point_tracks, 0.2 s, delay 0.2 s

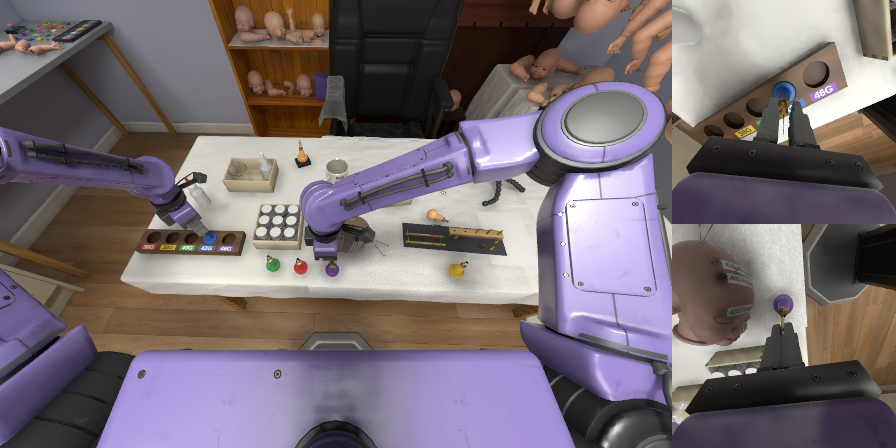R -21 78 574, 0 53 85, -1 85 -53, 4. L -399 12 654, 0 53 85, 73 57 -36, 18. Base. Head 0 58. Camera 652, 0 -53 -85
0: (324.8, 229.9, 0.472)
1: (326.9, 249.3, 0.580)
2: (326.7, 257.9, 0.568)
10: (173.1, 202.1, 0.552)
11: (201.8, 230.9, 0.647)
12: (195.1, 223.3, 0.661)
base: (0.000, 0.000, 0.000)
head: (-0.001, 1.013)

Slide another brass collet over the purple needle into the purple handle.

0: (325.3, 230.8, 0.474)
1: (327.4, 250.6, 0.581)
2: (327.2, 257.9, 0.570)
10: (173.2, 202.0, 0.552)
11: (201.9, 230.9, 0.647)
12: (195.2, 223.3, 0.661)
head: (-0.002, 1.011)
